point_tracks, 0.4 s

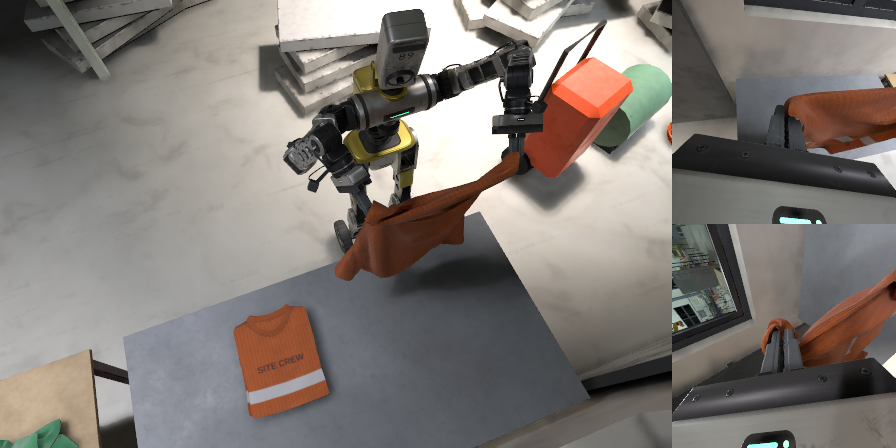R 84 -27 1069, 51 82 26, -36 -6 93, 4. L 462 -158 1121, 5 98 19, -100 5 3, 3. Base. Camera 2430, -4 -45 -89
0: (344.3, 170.4, 1.039)
1: (371.4, 212.2, 1.058)
2: (367.0, 211.8, 1.081)
10: (516.3, 113.3, 1.098)
11: (510.6, 161.6, 1.121)
12: (519.4, 161.2, 1.121)
base: (0.000, 0.000, 0.000)

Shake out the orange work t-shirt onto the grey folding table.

0: (343.7, 171.6, 1.036)
1: (368.9, 212.8, 1.071)
2: (364.8, 211.7, 1.089)
10: (518.3, 113.4, 1.096)
11: (509.9, 161.0, 1.133)
12: (517.7, 160.9, 1.133)
